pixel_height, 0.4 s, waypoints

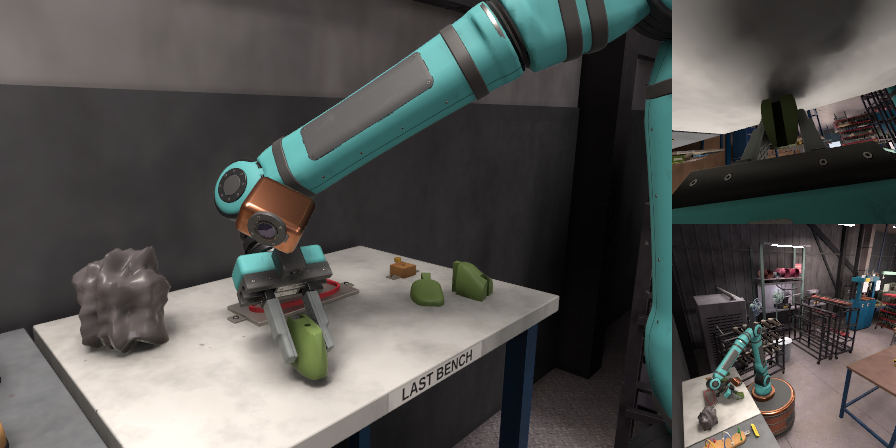R -35 252 519, 35 69 -63, 87 -1 49, 36. Camera 287, 0 20 98, 100 1 0

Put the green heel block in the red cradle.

R297303068500529500492
